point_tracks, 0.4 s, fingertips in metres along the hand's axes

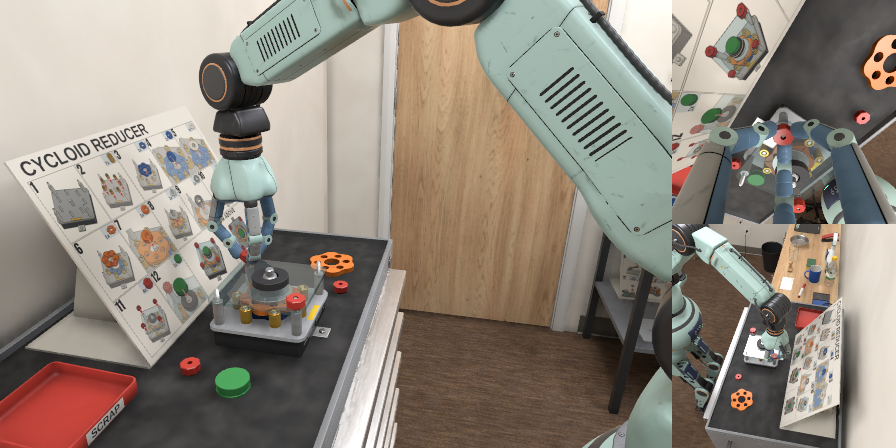R -132 41 781, 0 93 37, 99 5 -13, 18, tips 0 -17 145, 13 9 145, -15 9 145. Base. Camera 1380, 0 -93 -37
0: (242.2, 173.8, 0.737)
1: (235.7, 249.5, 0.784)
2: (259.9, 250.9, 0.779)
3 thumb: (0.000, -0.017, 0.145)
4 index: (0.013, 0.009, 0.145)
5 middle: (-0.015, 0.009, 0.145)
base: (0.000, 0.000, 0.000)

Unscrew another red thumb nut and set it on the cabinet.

0: (242.1, 173.4, 0.736)
1: (241.4, 252.0, 0.773)
2: (254.6, 247.6, 0.787)
3 thumb: (0.000, 0.005, 0.132)
4 index: (-0.013, -0.008, 0.124)
5 middle: (0.012, -0.007, 0.124)
